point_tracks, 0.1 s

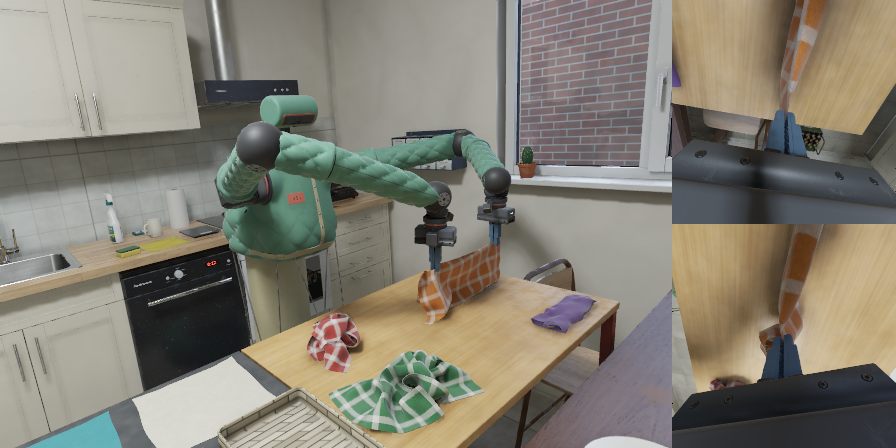R 291 125 1243, 6 97 26, 90 6 -43, 2. L 534 60 1429, 7 97 25, -63 -15 76, 2. Base. Camera 707, -8 -97 -23
0: (434.5, 226.2, 1.212)
1: (430.6, 265.3, 1.248)
2: (438.3, 266.1, 1.238)
10: (494.9, 205.9, 1.399)
11: (490.9, 240.1, 1.437)
12: (497.0, 241.3, 1.420)
base: (0.000, 0.000, 0.000)

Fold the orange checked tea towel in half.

0: (440.6, 228.9, 1.218)
1: (435.2, 267.3, 1.256)
2: (444.0, 268.5, 1.245)
10: (500.4, 208.5, 1.405)
11: (495.0, 242.1, 1.447)
12: (501.6, 243.7, 1.428)
